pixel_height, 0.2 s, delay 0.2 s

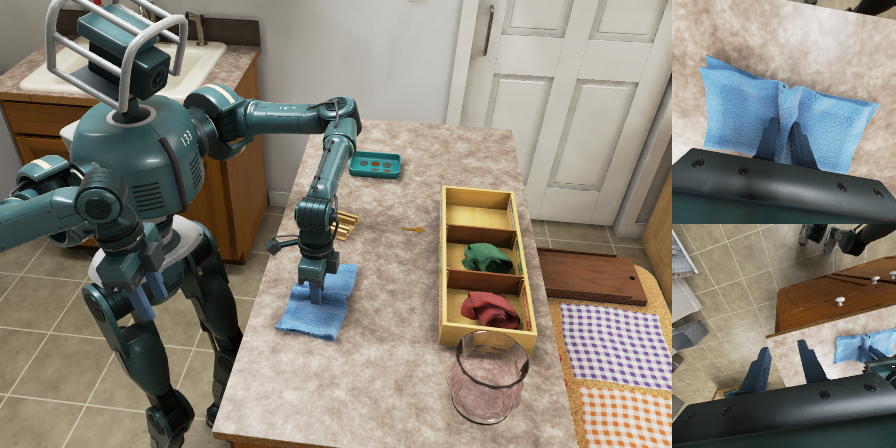R -287 688 663, 17 98 -3, 18 0 98, 38. L -29 882 875, 2 100 -2, 21 1 98, 18. Base. Camera 900, 1 62 78, 100 -1 0

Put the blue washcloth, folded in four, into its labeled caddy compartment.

R152301212 L317295015501500501489 B500500500
